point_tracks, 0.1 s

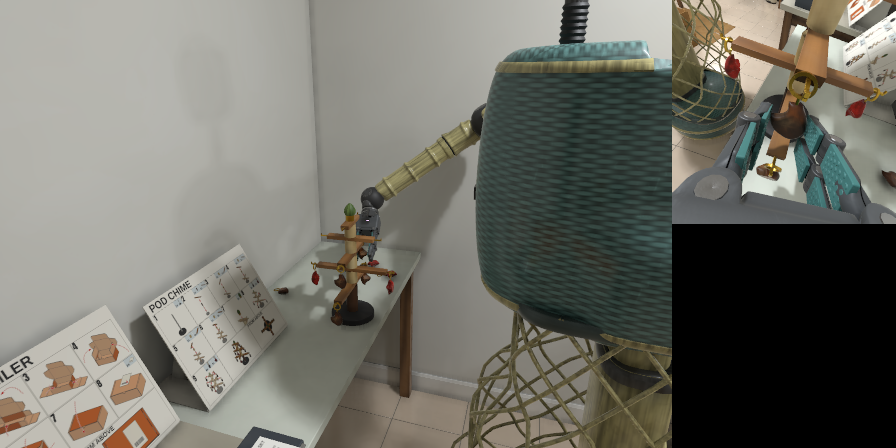R 93 101 1629, -18 84 -52, -96 -3 28, 38. Base. Camera 803, -4 -94 -33
0: (367.2, 223.1, 1.691)
1: (370.7, 252.9, 1.621)
2: (354.0, 252.1, 1.637)
base: (0.000, 0.000, 0.000)

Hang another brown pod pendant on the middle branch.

0: (366.7, 224.2, 1.692)
1: (370.0, 253.6, 1.620)
2: (353.9, 252.9, 1.635)
